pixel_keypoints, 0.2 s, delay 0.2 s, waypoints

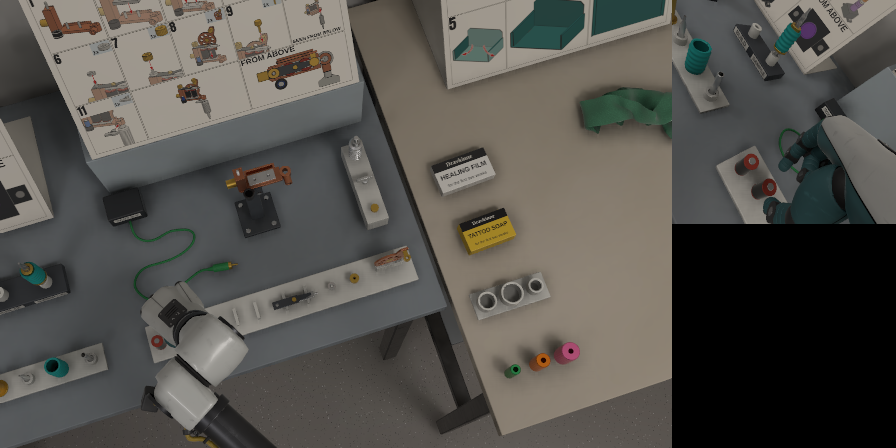R -244 160 1276, 0 29 96, -74 -64 20, 17, tips 15 25 124, 15 69 125, 6 44 74, -10 41 66, -22 39 59. Base. Camera 1327, 0 -29 -96

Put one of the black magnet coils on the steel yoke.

R325632505350669504331642505t500500500i500500500m500500499r500500499l500500499 B500500500
